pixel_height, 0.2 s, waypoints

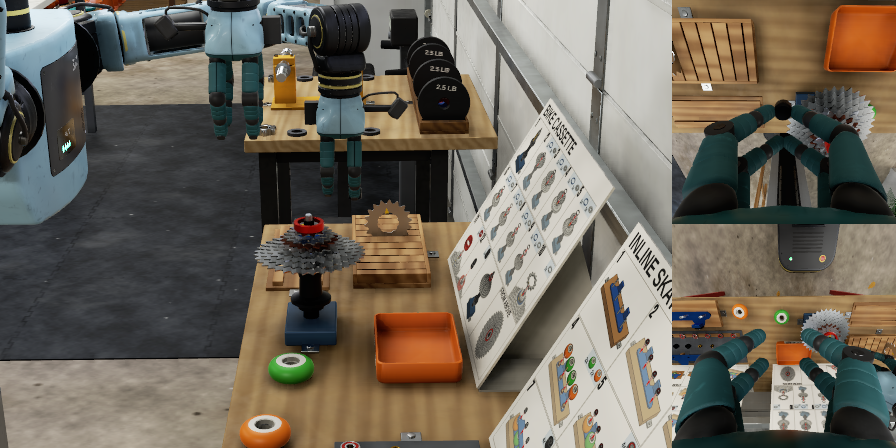R -120 346 1282, 0 100 0, 1 0 100, 36, tips 19 -26 131, 19 26 131, -19 26 131, -19 -26 131. L -1 499 1487, -1 100 0, -1 0 -100, 14, tips 18 14 131, 19 -16 131, -19 -6 128, -19 6 128. Base. Camera 682, -1 35 94, 100 2 0

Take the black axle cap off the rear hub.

R238120336500500500501t500501500i500500500m500500500r500500500 L359206137501500500486t500490496i500514494m500505498r500495498 B500500500
